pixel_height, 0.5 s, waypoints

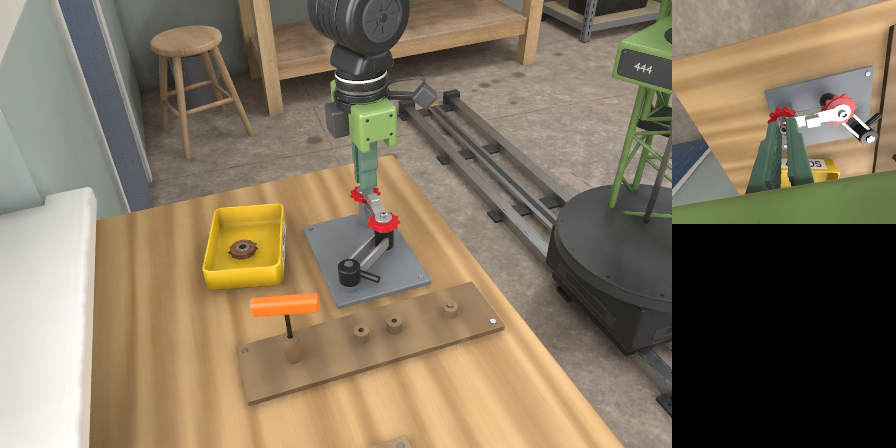R 12 448 671, 0 100 0, 32 0 -95, 9. Camera 517, -4 60 80, 100 7 0

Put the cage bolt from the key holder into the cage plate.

R365189063500500500491
